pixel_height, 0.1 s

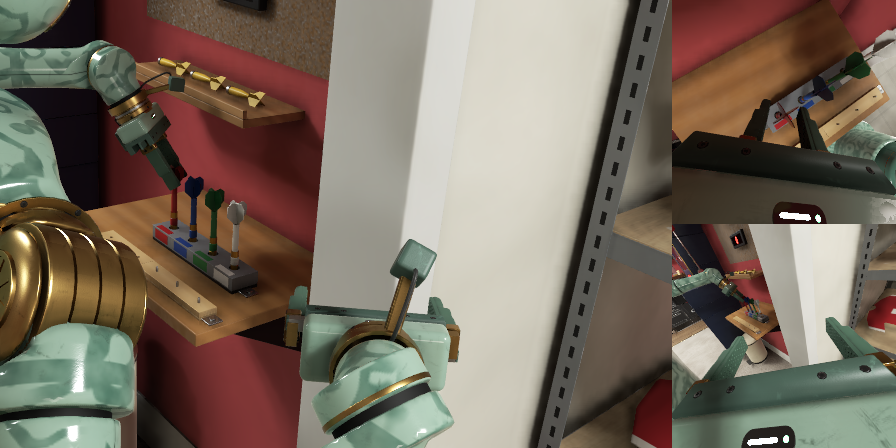R 61 353 645, 1 17 99, 100 0 -1, 110. L -228 495 1303, 55 84 -4, -6 0 -100, 38. Base. Camera 616, 4 39 92, 100 -9 0

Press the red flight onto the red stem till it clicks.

R367305264500500500500 L174175123500500500500 B500500500
